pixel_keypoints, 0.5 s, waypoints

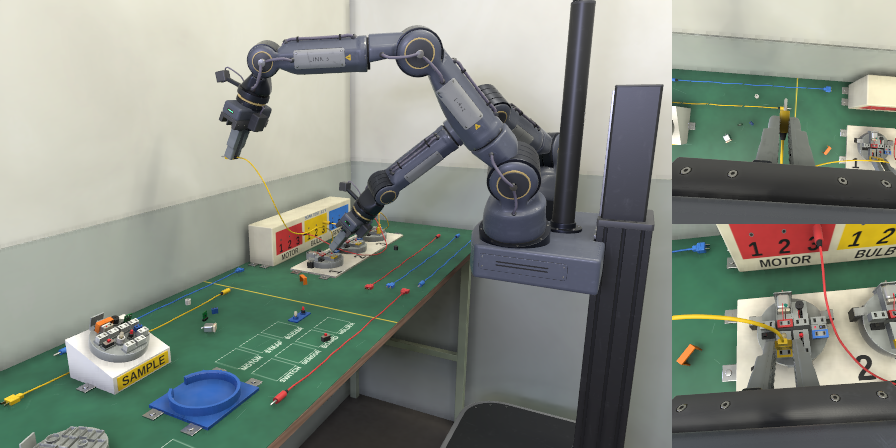R 1 57 1471, -54 68 50, 50 -22 84, 18. L -232 -160 1195, -39 81 43, 50 -21 84, 9. Base. Camera 483, -1 -97 -24

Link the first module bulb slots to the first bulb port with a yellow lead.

R524490501499535506503532496 L414321500400392497394393503 B500500500
